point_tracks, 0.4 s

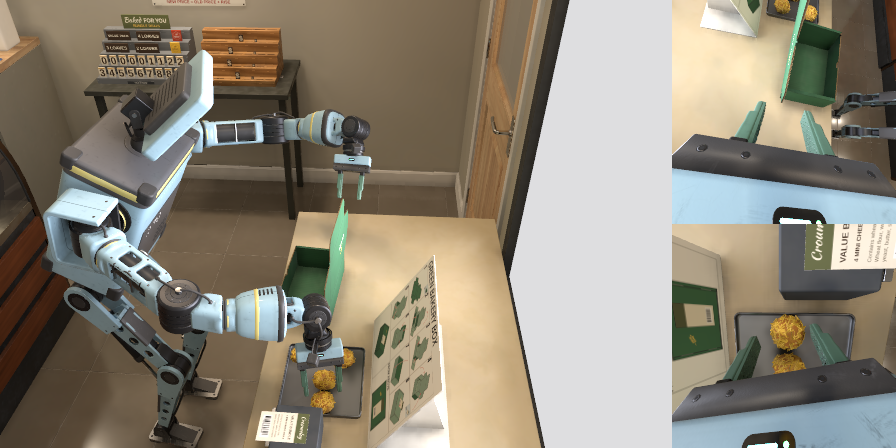R -33 401 1426, 7 94 33, -99 11 -9, 70. L 41 -90 1803, -10 99 -3, -98 -9 16, 50. Base. Camera 1259, -2 -79 -61
0: (317.5, 344.1, 1.386)
1: (339.9, 384.5, 1.430)
2: (303.4, 389.4, 1.422)
10: (352.1, 155.4, 1.807)
11: (337.1, 192.9, 1.808)
12: (359.5, 194.9, 1.797)
base: (0.000, 0.000, 0.000)

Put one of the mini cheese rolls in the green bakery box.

0: (316.5, 356.1, 1.400)
1: (336.7, 393.0, 1.454)
2: (304.0, 397.5, 1.447)
10: (352.0, 155.5, 1.807)
11: (337.1, 193.0, 1.808)
12: (359.5, 194.9, 1.798)
